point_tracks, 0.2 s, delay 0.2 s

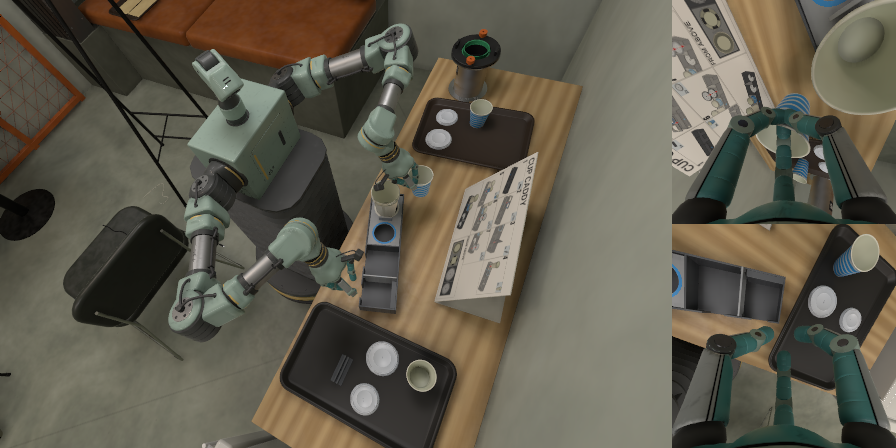R 33 161 952, 50 54 68, -45 83 -33, 28, tips 0 -22 147, 19 11 146, -19 11 146. L 233 -121 1096, 55 47 69, -82 12 56, 0, tips 0 6 146, 5 -2 145, -7 -4 146. Base. Camera 1130, -15 -44 -89
0: (324.0, 262.4, 0.871)
1: (351.4, 275.7, 0.960)
2: (343.4, 291.6, 0.944)
3: (0.000, -0.022, 0.147)
4: (0.019, 0.011, 0.146)
5: (-0.019, 0.011, 0.146)
10: (394.3, 160.2, 1.013)
11: (408.3, 184.2, 1.102)
12: (414.4, 183.0, 1.090)
13: (0.000, 0.006, 0.146)
14: (0.005, -0.002, 0.145)
15: (-0.007, -0.004, 0.146)
base: (0.000, 0.000, 0.000)

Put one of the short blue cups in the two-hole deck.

0: (324.0, 262.1, 0.871)
1: (351.4, 275.4, 0.960)
2: (343.4, 291.4, 0.944)
10: (391.6, 162.3, 1.012)
11: (405.7, 186.3, 1.100)
12: (411.9, 185.1, 1.089)
13: (0.000, -0.005, 0.140)
14: (-0.009, 0.005, 0.136)
15: (0.008, 0.005, 0.136)
